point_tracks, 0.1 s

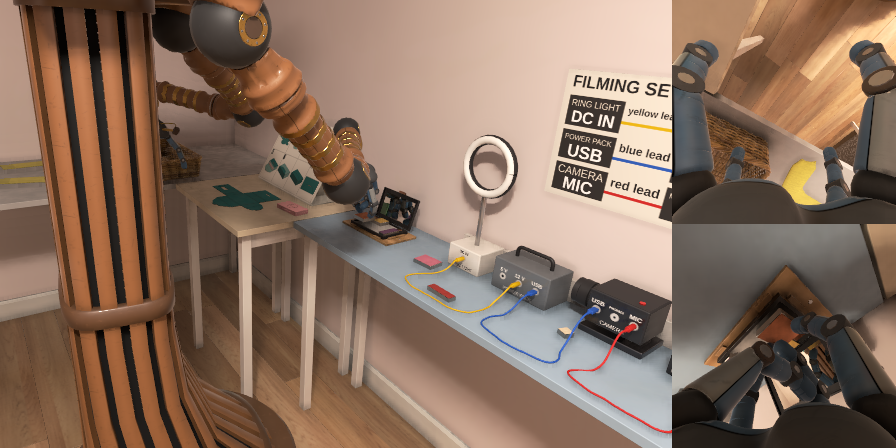R 95 -45 1667, 22 83 51, 80 -46 39, 0, tips 0 34 117, 27 -1 181, 0 -5 153, -27 0 181. L -672 -211 1860, -5 93 35, 44 34 -83, 195, tips 0 110 179, 110 0 179, 0 -110 179, -110 0 179. Camera 599, 5 -93 -35
0: (356.6, 177.4, 1.606)
1: (361.6, 210.6, 1.663)
2: (366.3, 207.9, 1.671)
3: (0.000, 0.034, 0.117)
4: (0.027, -0.001, 0.181)
5: (0.000, -0.005, 0.153)
6: (-0.027, 0.000, 0.181)
10: (149.8, 133.0, 1.818)
11: (156.5, 173.0, 1.770)
12: (148.4, 158.8, 1.950)
13: (0.000, 0.110, 0.179)
14: (0.110, 0.000, 0.179)
15: (0.000, -0.110, 0.179)
16: (-0.110, 0.000, 0.179)

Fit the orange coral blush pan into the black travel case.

0: (356.8, 177.8, 1.607)
1: (361.7, 211.0, 1.665)
2: (366.5, 208.3, 1.673)
3: (0.000, 0.034, 0.121)
4: (0.023, -0.001, 0.179)
5: (0.000, -0.010, 0.149)
6: (-0.023, 0.000, 0.179)
